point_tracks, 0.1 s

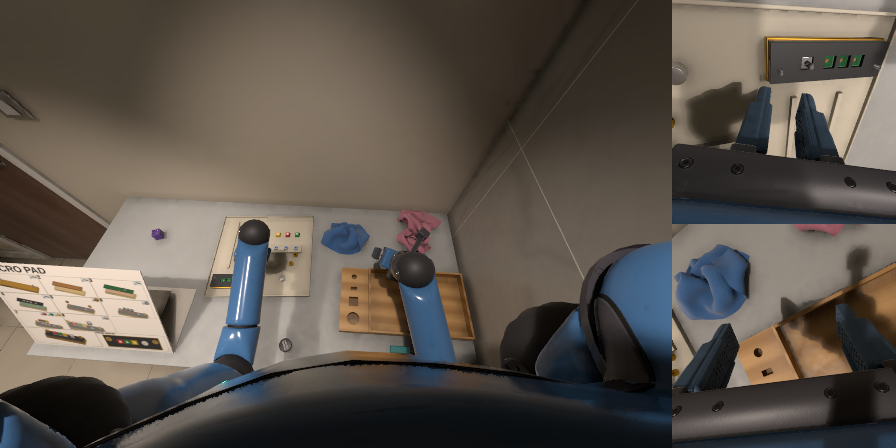R 163 103 739, 2 4 100, 92 39 -3, 94. L -273 140 821, -30 51 80, -95 -26 -18, 26. Base. Camera 840, 0 -54 -84
0: (401.0, 263.2, 0.619)
1: (372.8, 250.8, 0.741)
2: (409.1, 266.2, 0.737)
10: (252.2, 250.4, 0.725)
11: (243.6, 264.6, 0.817)
12: (257.9, 267.9, 0.826)
base: (0.000, 0.000, 0.000)

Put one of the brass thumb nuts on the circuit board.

10: (257.9, 247.4, 0.727)
11: (250.8, 265.2, 0.817)
12: (265.4, 262.6, 0.833)
